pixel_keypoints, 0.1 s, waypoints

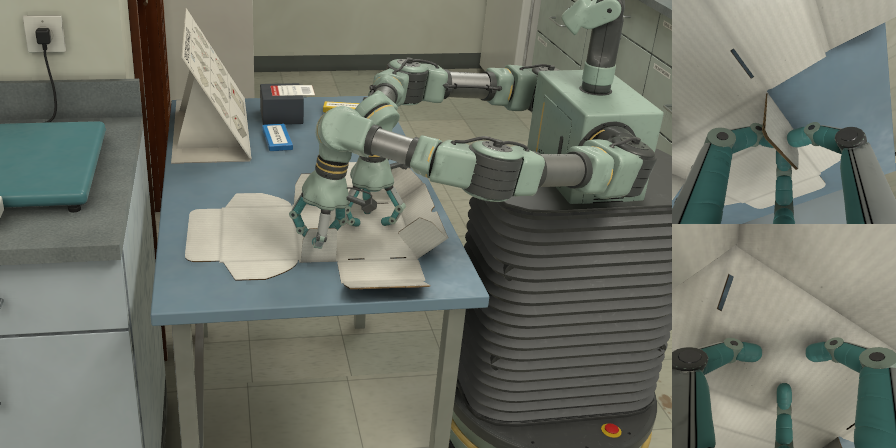R 71 -7 1793, -3 87 48, 10 49 -87, 53, tips 0 -34 134, 30 17 134, -30 18 134. L -40 34 1627, -20 86 46, 10 49 -87, 7, tips 0 13 133, 9 -5 133, -10 -6 133. Base. Camera 867, 3 -87 -49

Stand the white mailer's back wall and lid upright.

R534425503530488503535513503t500500501i500500501m500499501 L490444500479529502478521499t500499500i496502500m504502500 B500500500
